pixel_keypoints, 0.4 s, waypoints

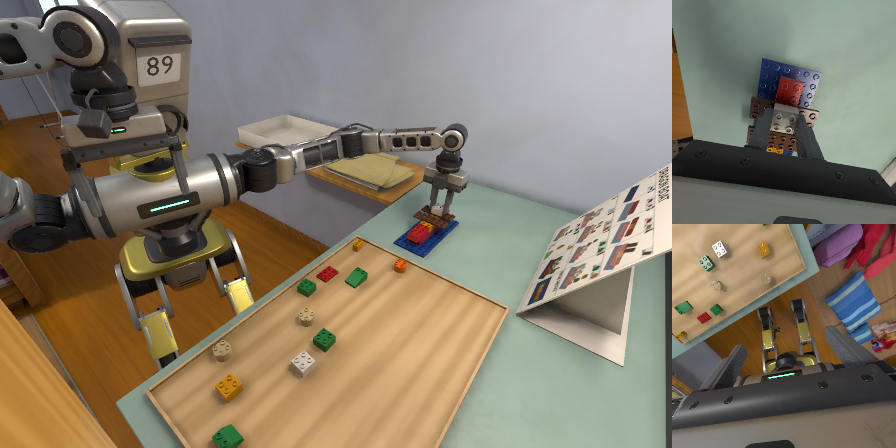R -293 -42 495, -1 83 56, -83 30 -47, 110. L 304 -50 968, -1 83 55, 75 37 -55, 30. Base. Camera 563, 1 -83 -56

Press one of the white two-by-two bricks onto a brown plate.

R279336501352441501257475501 L610417499613479496592467504 B500500500
